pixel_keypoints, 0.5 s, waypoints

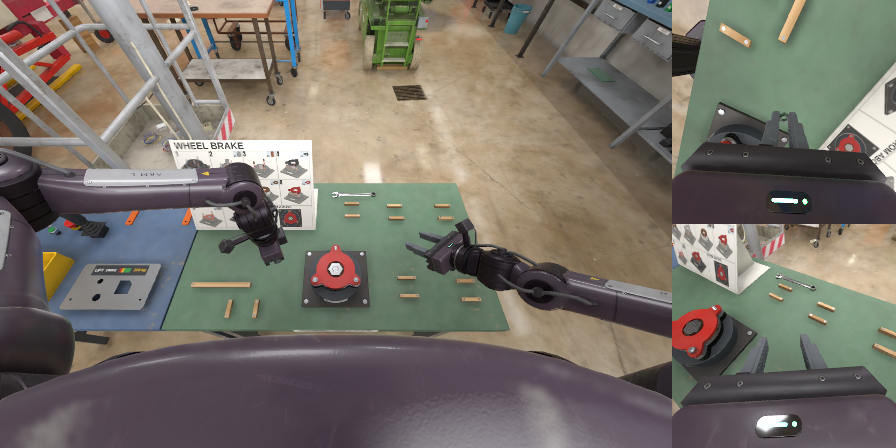R 226 47 647, -50 -22 84, 79 -52 33, 46. L -172 94 666, 0 54 84, -40 -77 49, 12. Base. Head 0 57. Camera 708, 0 -54 -84

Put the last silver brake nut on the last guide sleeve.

R620545500 L478497496480526493483535502 B500500500
